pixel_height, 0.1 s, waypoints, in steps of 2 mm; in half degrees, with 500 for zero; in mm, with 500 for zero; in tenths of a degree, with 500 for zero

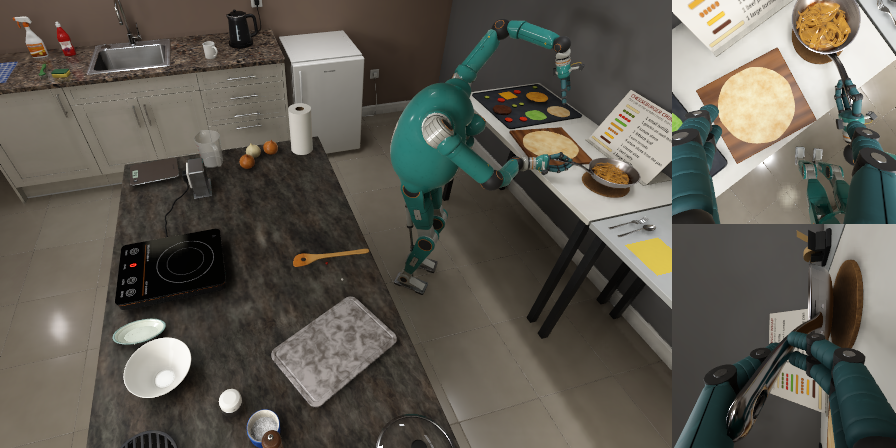R 1103 1182 1666, 97 -17 -15, 16 99 -3, 4, tips 0 -9 145, 12 12 147, -12 12 147. L 1084 947 1882, 34 93 -17, -42 -1 -91, 126, tips 0 75 145, 12 -74 147, -12 -74 147. Base. Camera 2151, 0 69 72, 100 0 0

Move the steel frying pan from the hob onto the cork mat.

R565165471499500495496t500523487i500468481m500466479 L564093602501500501500 B500500500
